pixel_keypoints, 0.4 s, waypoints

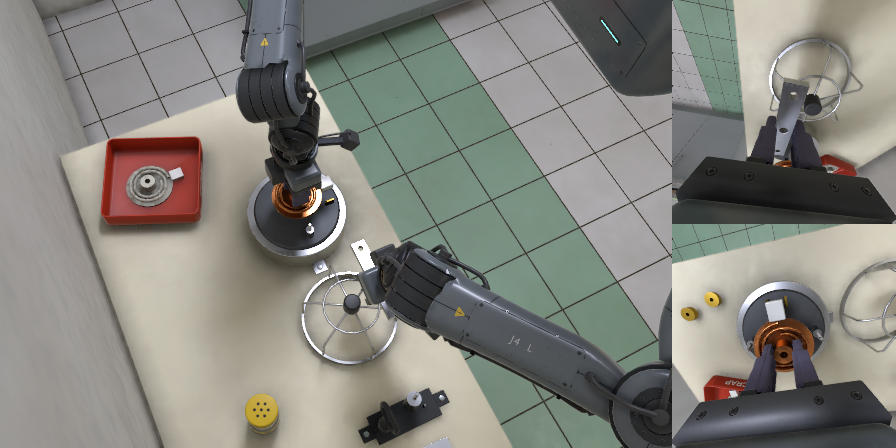R -67 -56 1225, -4 42 91, 43 83 -36, 26. L 66 87 1147, -18 11 98, -90 38 -21, 24. Base. Camera 1219, 4 -42 -91

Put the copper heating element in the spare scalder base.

R459401508457446504462460512 L560577500535585502546577498 B500500500
